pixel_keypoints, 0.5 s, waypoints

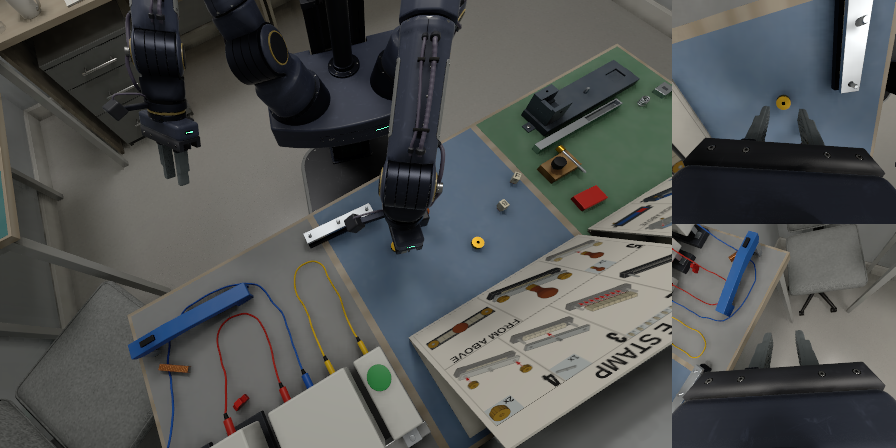R -327 -99 672, -14 83 55, -84 -39 37, 32. L 129 29 676, 12 38 92, -19 -90 40, 40. Camera 705, -12 -38 -92

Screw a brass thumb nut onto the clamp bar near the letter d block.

R332339500349433500332420500 L563499564555512553563550555
